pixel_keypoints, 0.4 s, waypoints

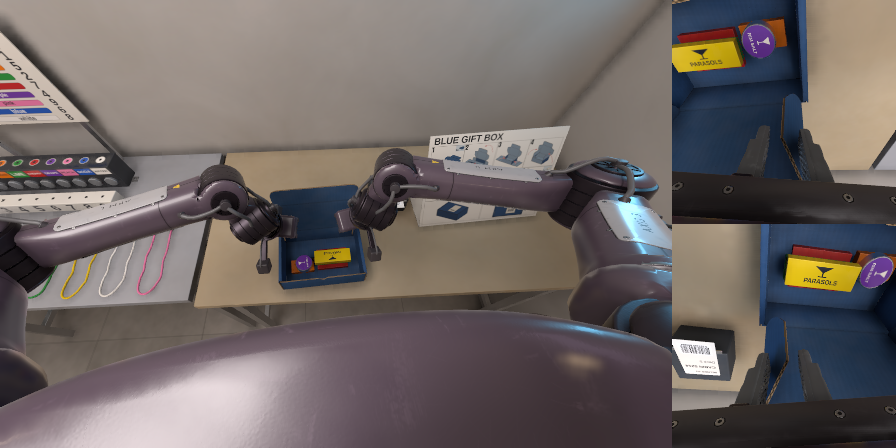R 44 -8 676, -13 9 99, -95 27 -15, 29. L -140 11 666, 3 8 100, -100 -9 4, 29. Base. Camera 774, 0 -49 -87

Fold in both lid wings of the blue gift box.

R533480490526487491512496489 L424496488434500491450505487 B500500500
